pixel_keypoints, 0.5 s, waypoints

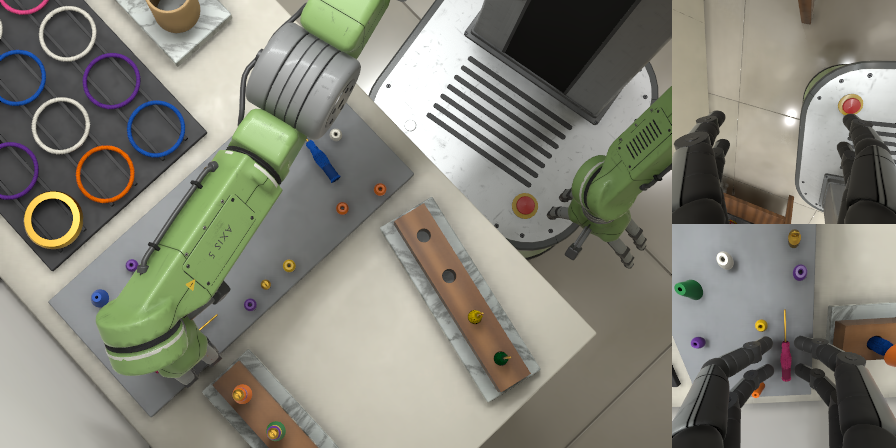R -192 143 1312, 1 14 99, 66 74 -11, 23, tips 18 -20 147, 18 19 146, -18 20 147, -18 -20 147. L 434 9 1768, 18 24 95, -79 -54 29, 126, tips 18 74 147, 18 -74 147, -18 -74 147, -18 74 147. Base. Camera 2146, 0 -14 -99

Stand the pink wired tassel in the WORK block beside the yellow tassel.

R333669520i500500500m500500500r500500500 B500500500
